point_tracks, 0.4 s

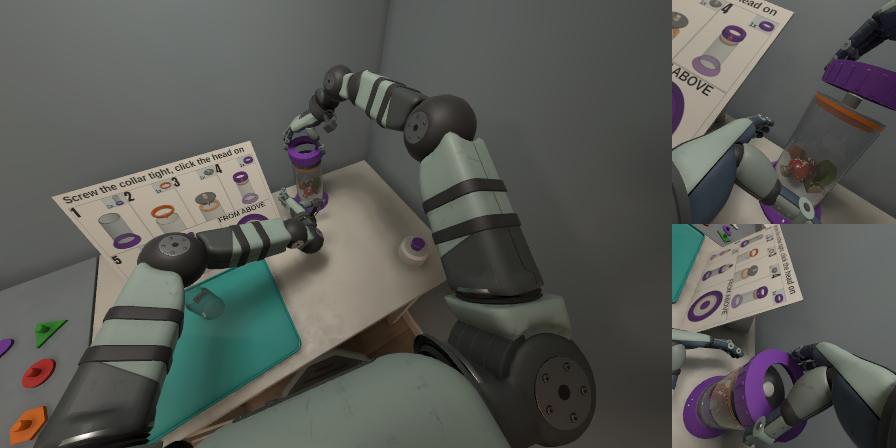R -90 -214 644, 0 59 81, -98 -18 12, 81, tips 13 -15 101, 18 94 102, 4 93 104, -10 91 102. L -98 -98 716, 33 -58 74, 94 27 -21, 81, tips 13 31 89, 18 -110 90, 3 -111 91, -11 -111 88. Base. Head -20 54. Camera 612, 0 -58 -81
0: (298.2, 106.3, 0.547)
1: (320.6, 150.8, 0.637)
2: (287.0, 146.0, 0.650)
3: (0.013, -0.015, 0.101)
4: (0.018, 0.094, 0.102)
5: (0.004, 0.093, 0.104)
6: (-0.010, 0.091, 0.102)
10: (285.8, 213.2, 0.627)
11: (319.0, 196.4, 0.705)
12: (290.4, 188.7, 0.726)
13: (0.013, 0.031, 0.089)
14: (0.018, -0.110, 0.090)
15: (0.003, -0.111, 0.091)
16: (-0.011, -0.111, 0.088)
base: (0.000, 0.000, 0.000)
head: (-0.350, 0.943)

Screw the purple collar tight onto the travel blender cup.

0: (297.8, 106.6, 0.545)
1: (320.3, 151.1, 0.636)
2: (286.7, 146.4, 0.649)
3: (0.010, 0.002, 0.105)
4: (0.016, 0.079, 0.106)
5: (0.005, 0.082, 0.106)
6: (-0.010, 0.087, 0.103)
10: (285.3, 213.5, 0.627)
11: (318.6, 196.7, 0.705)
12: (289.9, 189.0, 0.726)
15: (0.003, -0.110, 0.091)
